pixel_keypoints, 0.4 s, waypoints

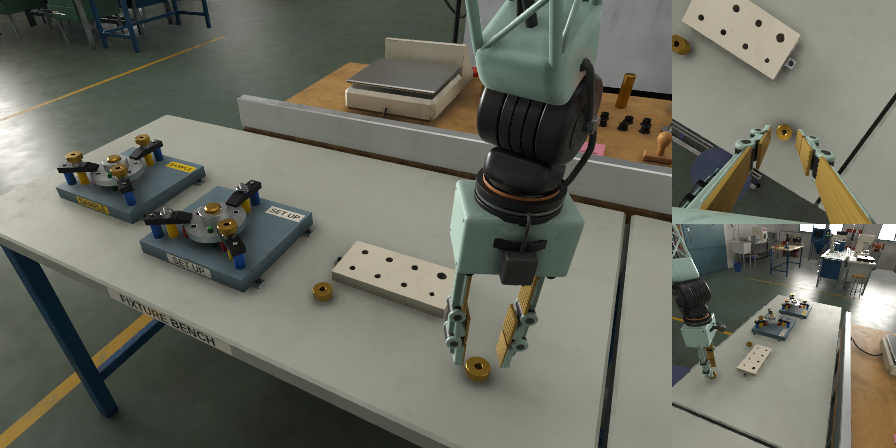R 200 167 639, 3 81 59, 100 3 -9, 49. Base. Camera 579, -5 -81 -58

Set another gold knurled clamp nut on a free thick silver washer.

R653608532617699528666702527 B500500500
